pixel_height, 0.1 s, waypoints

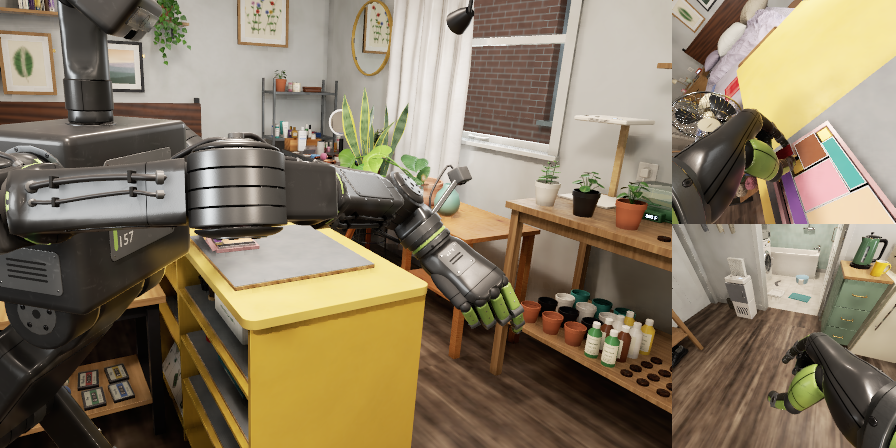R 245 322 680, 49 83 27, 47 1 -88, 32, tips 16 14 124, 15 79 125, 6 44 74, -10 40 66, -22 39 59. L -339 462 1536, 0 100 -1, 42 -1 -91, 7, tips 15 -31 124, 15 -62 125, 6 -45 63, -10 -42 56, -22 -42 51. Base. Camera 511, 1 28 96, 100 -4 0

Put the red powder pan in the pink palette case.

R498315187500500500501t500500500i500500500m500500500r500500500l500500500 L217225047500501493493t502480493i503519493m500500500r500501501l500500500 B500500499
